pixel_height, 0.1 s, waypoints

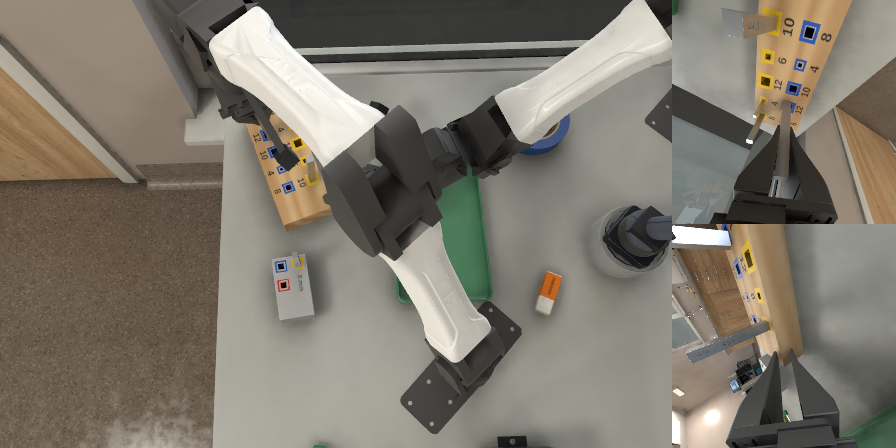R -14 777 277, -76 58 -29, 54 82 21, 17. L -119 721 380, 0 96 28, -93 11 -36, 11. Camera 812, -1 96 29, 100 1 0

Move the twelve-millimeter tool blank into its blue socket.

R333196035500500499499 L260117092499500500490
